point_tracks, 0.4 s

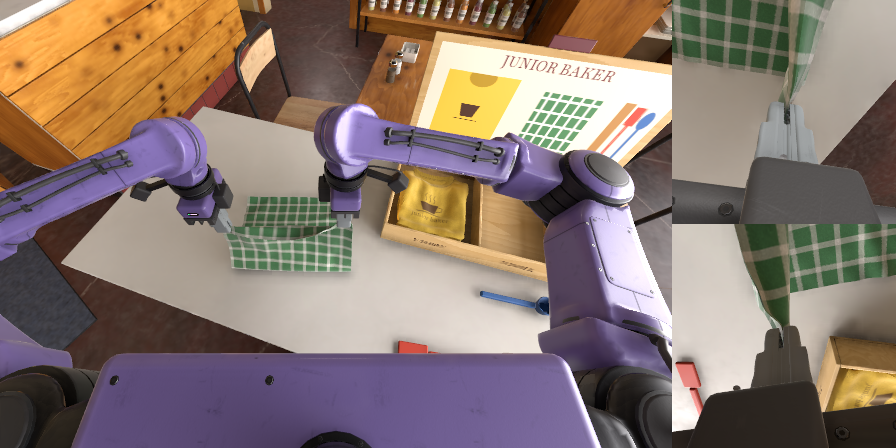R 16 -8 537, 0 55 83, 0 -83 55, 2. L -239 3 552, 0 55 84, 1 84 -55, 3. Base. Head 0 60. Camera 639, 0 -50 -87
0: (344.5, 178.6, 0.437)
1: (342.7, 223.4, 0.531)
2: (342.6, 214.7, 0.543)
10: (196.9, 186.6, 0.451)
11: (220.8, 228.8, 0.545)
12: (223.3, 219.8, 0.558)
base: (0.000, 0.000, 0.000)
head: (-0.001, 1.052)

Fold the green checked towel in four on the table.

0: (343.1, 169.4, 0.480)
1: (341.9, 214.3, 0.571)
2: (341.7, 207.1, 0.583)
10: (208.3, 176.4, 0.492)
11: (227.7, 220.0, 0.581)
12: (230.3, 211.6, 0.596)
head: (-0.001, 1.049)
